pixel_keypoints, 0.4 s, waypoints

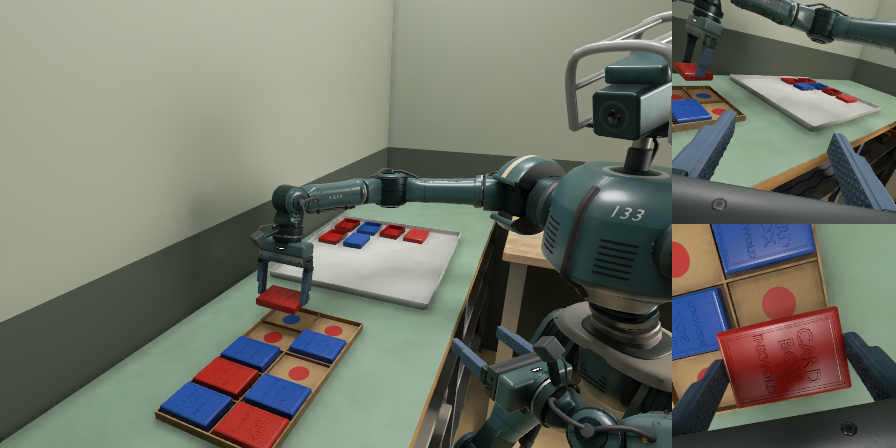R -118 153 926, -10 98 16, -90 -15 40, 98. L 235 189 675, -38 -31 87, 93 -13 36, 80. Base. Camera 549, 0 -94 -34

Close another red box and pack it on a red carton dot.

R445534483462623486420605482 L703746500 B500500500
